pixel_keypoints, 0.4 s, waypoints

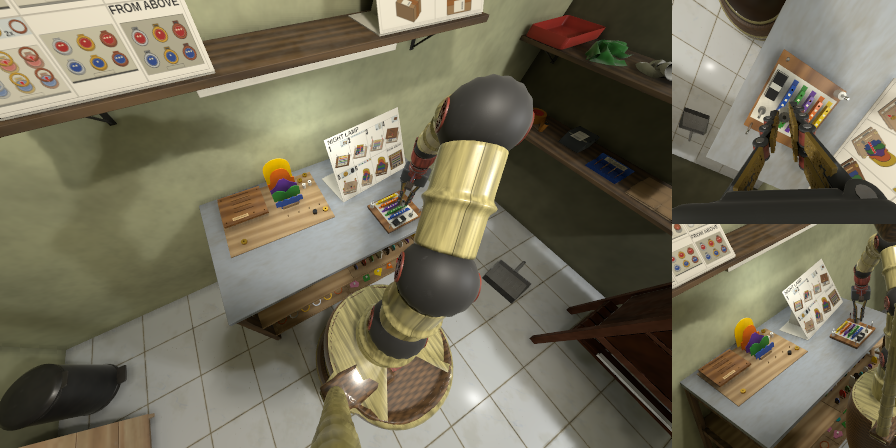R 285 -100 936, -1 53 85, -89 -39 23, 15. Base. Camera 868, 0 -53 -85

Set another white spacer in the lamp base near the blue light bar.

R600432525592463523587461521
